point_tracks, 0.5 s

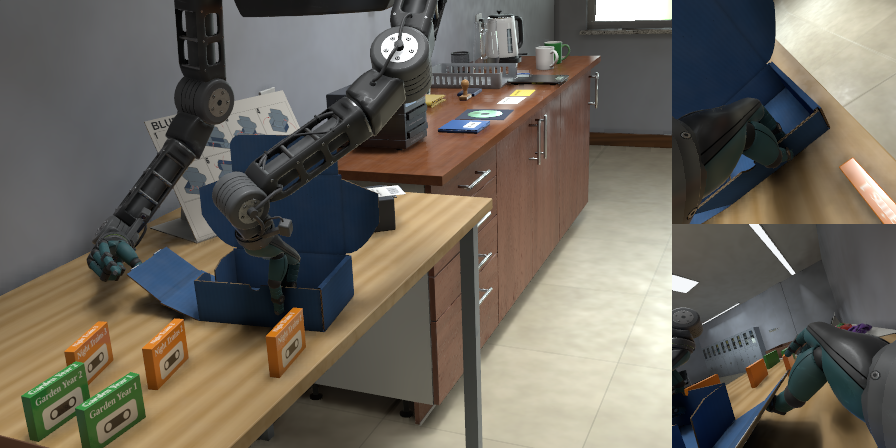R -371 93 1621, 65 51 -56, -52 -23 -82, 50, tips 14 2 124, 15 92 126, 6 44 75, -10 40 67. L -93 139 1525, -1 98 18, -45 16 -88, 0, tips 15 -38 124, 22 -50 126, 5 -49 125, -12 -46 122. Base. Camera 644, -7 -95 -31
0: (98.8, 239.3, 1.688)
1: (145.3, 277.3, 1.650)
2: (117.8, 270.2, 1.592)
3: (0.014, 0.002, 0.124)
4: (0.015, 0.092, 0.126)
5: (0.006, 0.044, 0.075)
6: (-0.010, 0.040, 0.067)
10: (281.0, 235.6, 1.503)
11: (278.0, 305.6, 1.516)
12: (283.8, 302.8, 1.534)
13: (0.015, -0.038, 0.124)
14: (0.022, -0.050, 0.126)
15: (0.005, -0.049, 0.125)
16: (-0.012, -0.046, 0.122)
base: (0.000, 0.000, 0.000)

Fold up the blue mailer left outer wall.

0: (137.9, 237.6, 1.686)
1: (189.3, 268.5, 1.646)
2: (159.9, 267.5, 1.590)
3: (0.016, 0.002, 0.125)
4: (0.015, 0.092, 0.125)
5: (0.006, 0.044, 0.074)
10: (281.1, 239.5, 1.504)
11: (278.4, 309.3, 1.518)
12: (284.2, 306.4, 1.535)
13: (0.020, -0.077, 0.102)
14: (0.018, -0.025, 0.113)
15: (0.005, -0.038, 0.119)
16: (-0.011, -0.041, 0.119)
